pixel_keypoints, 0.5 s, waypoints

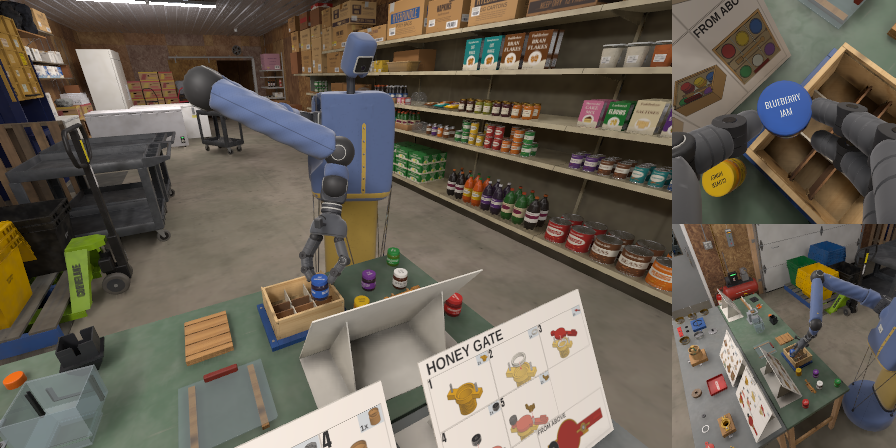R -39 146 874, -14 99 -9, -90 -8 43, 40, tips 0 -29 176, 15 31 179, -15 36 178. Base. Camera 1485, -2 -90 -44

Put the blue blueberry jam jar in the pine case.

R461533499458597501446591498t500512496i500483496m500500500 B500500500
